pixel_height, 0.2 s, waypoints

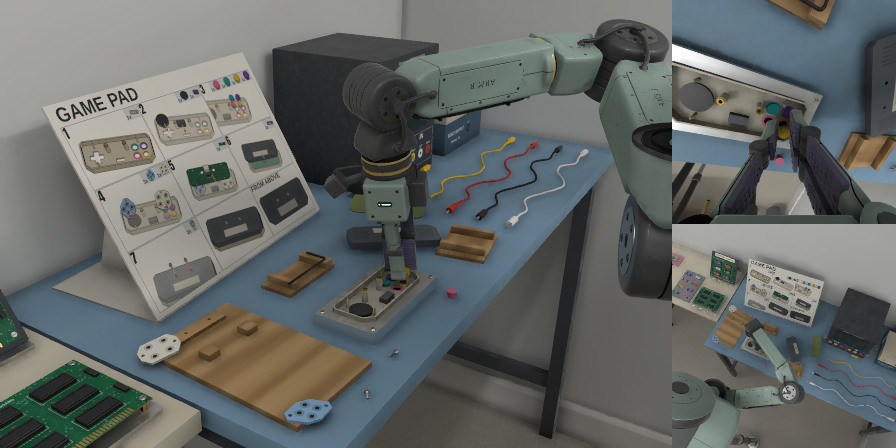R 89 443 863, 15 98 15, 22 -18 96, 13. Base. Camera 487, 0 41 91, 100 0 0

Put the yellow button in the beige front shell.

R397267036500499500496 B500500500
